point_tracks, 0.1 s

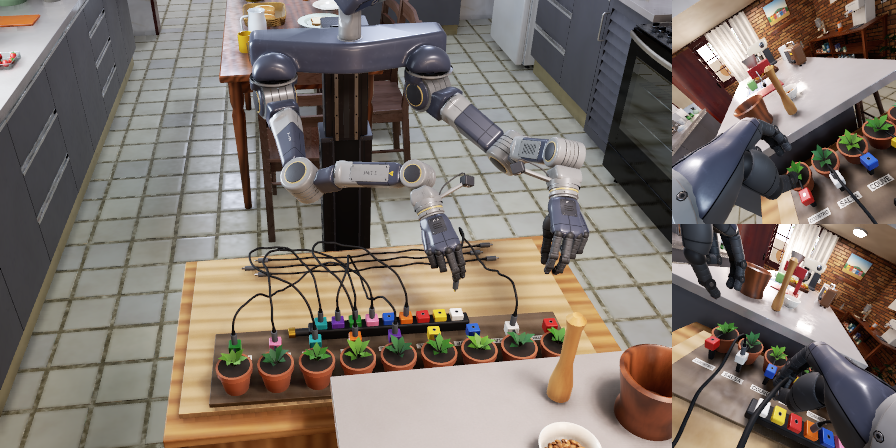R 270 110 1514, 30 88 37, 7 36 -93, 0, tips 16 37 125, 23 49 124, 7 54 126, -10 42 60, -21 40 55. L 441 82 1416, -16 92 35, -3 -36 93, 31, tips 15 -24 124, 24 -70 125, 7 -70 125, -10 -40 65, -22 -39 59. Base. Camera 1125, -2 -83 -56
0: (443.4, 224.9, 1.470)
1: (455.5, 270.5, 1.524)
2: (457.6, 274.4, 1.505)
3: (0.016, 0.037, 0.125)
4: (0.023, 0.049, 0.124)
5: (0.007, 0.054, 0.126)
6: (-0.010, 0.042, 0.060)
7: (-0.021, 0.040, 0.055)
10: (563.7, 208.4, 1.375)
11: (543.7, 257.3, 1.440)
12: (551.7, 267.4, 1.392)
13: (0.015, -0.024, 0.124)
14: (0.024, -0.070, 0.125)
15: (0.007, -0.070, 0.125)
16: (-0.010, -0.040, 0.065)
17: (-0.022, -0.039, 0.059)
base: (0.000, 0.000, 0.000)

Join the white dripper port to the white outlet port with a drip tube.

0: (442.5, 232.4, 1.480)
1: (454.6, 277.0, 1.535)
2: (456.7, 281.1, 1.516)
3: (0.015, 0.043, 0.123)
4: (0.023, 0.048, 0.124)
5: (0.006, 0.049, 0.124)
10: (579.2, 208.0, 1.390)
11: (553.4, 258.0, 1.442)
12: (561.1, 265.3, 1.397)
13: (0.015, -0.025, 0.124)
14: (0.024, -0.068, 0.125)
15: (0.006, -0.068, 0.125)
16: (-0.010, -0.040, 0.066)
17: (-0.021, -0.039, 0.059)
